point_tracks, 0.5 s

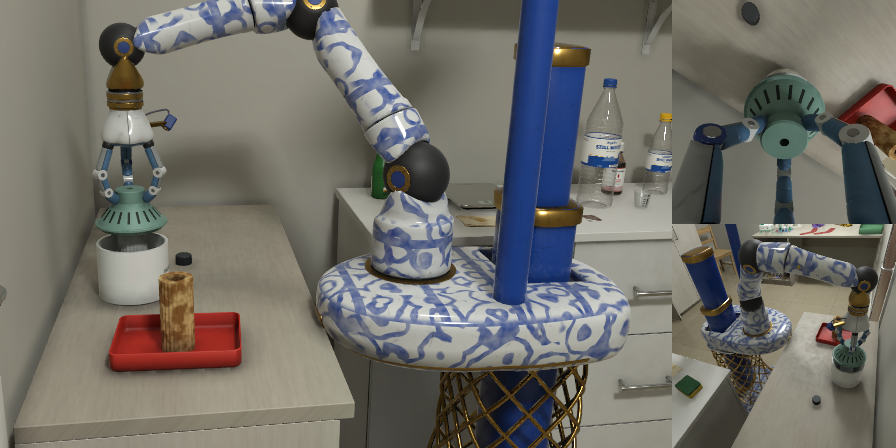R -360 -54 1306, -3 96 29, 33 29 -90, 45, tips 0 -29 146, 26 15 146, -27 16 146. Camera 1310, 3 -96 -29
0: (125.6, 123.8, 1.271)
1: (127.7, 187.6, 1.335)
2: (130.8, 196.8, 1.277)
3: (0.000, -0.029, 0.146)
4: (0.026, 0.015, 0.146)
5: (-0.027, 0.016, 0.146)

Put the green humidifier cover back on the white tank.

0: (126.4, 142.8, 1.280)
1: (128.8, 206.3, 1.338)
2: (131.1, 214.0, 1.293)
3: (0.000, -0.014, 0.140)
4: (0.006, 0.003, 0.137)
5: (-0.008, 0.005, 0.138)
